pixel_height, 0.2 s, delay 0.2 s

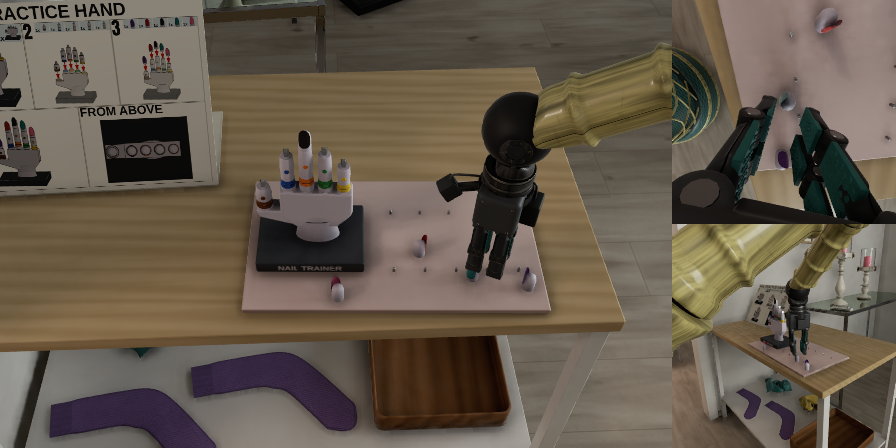R 210 797 657, 0 100 1, 41 -1 91, 27. Camera 869, 0 74 67, 100 1 0

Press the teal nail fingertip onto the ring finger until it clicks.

R487256066500499500500
